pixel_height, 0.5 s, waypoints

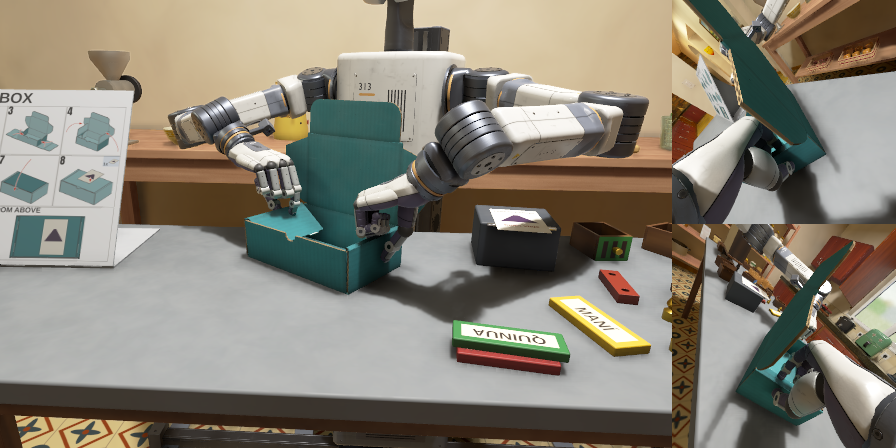R -88 223 770, 26 94 -22, 72 -35 -61, 4, tips 16 32 123, 19 59 124, 6 44 71, -10 40 63, -21 39 57. L 68 246 632, -12 99 8, 78 14 -61, 0, tips 16 -38 123, 16 -55 124, 6 -45 61, -10 -43 56, -22 -42 51. Base. Camera 287, 0 31 95, 100 -1 0

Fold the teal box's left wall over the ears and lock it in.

R285220044500500500496t500508498i498492497m500500494r500500495l500500496 L379260026501501498500t505464480i507533478m500500502r500500501l501501500 B500500500
